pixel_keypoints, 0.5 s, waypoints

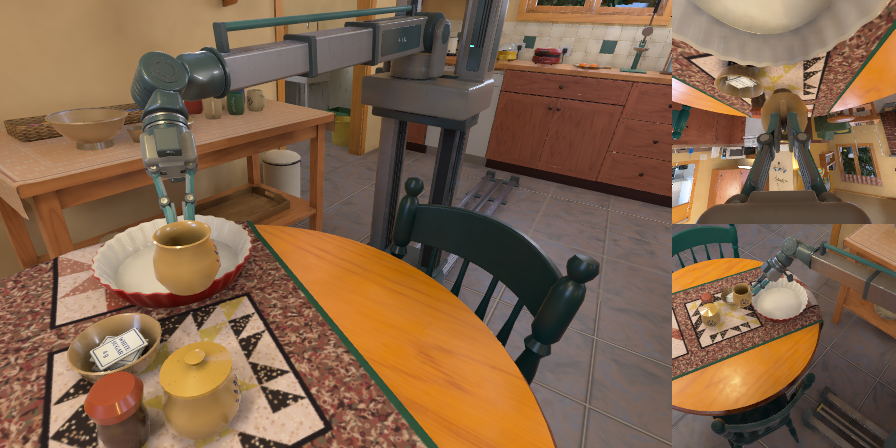R -216 1 533, 24 94 -23, 92 -15 36, 7. Camera 1155, 4 -88 -47

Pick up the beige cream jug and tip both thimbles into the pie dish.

R313361603328461622342457621
